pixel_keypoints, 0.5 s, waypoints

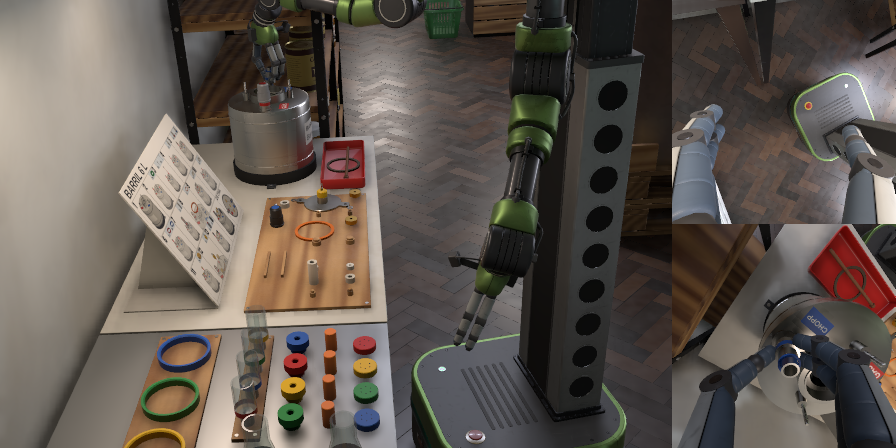R -180 -403 2122, 11 90 42, 70 24 -68, 17, tips 0 -16 145, 12 18 146, -12 19 146. L 259 169 1472, -20 74 65, 35 -56 75, 126, tips 0 75 145, 12 -74 147, -12 -74 147. Base. Camera 868, -6 -88 -47

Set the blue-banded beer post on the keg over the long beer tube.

R426216502431281500436282504t500511496i500491497m500489496 L657566500644597500627672500 B500500500
